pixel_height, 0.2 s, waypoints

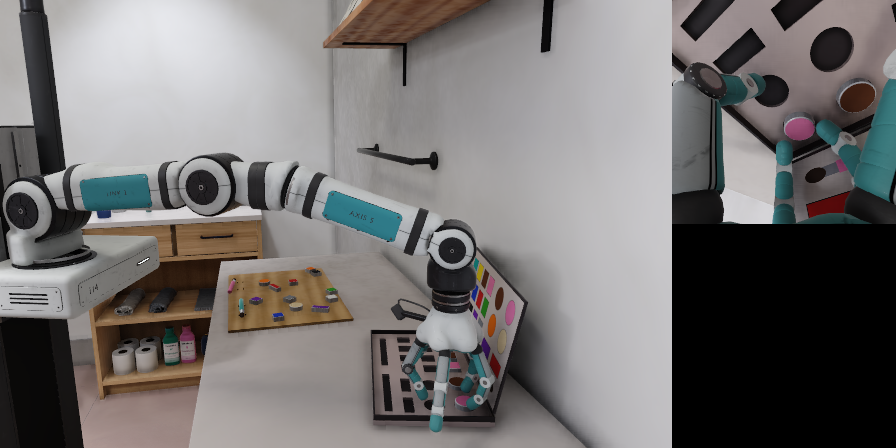R 178 439 743, 0 100 0, 100 0 -6, 65, tips 0 -39 146, 112 -37 129, 24 34 146, -24 33 147, -109 -35 133. Base. Camera 474, 0 20 98, 100 2 0

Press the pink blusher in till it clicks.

R447388040500500499480t500511500i500500500m494491500r507490500l496499496 B500500500
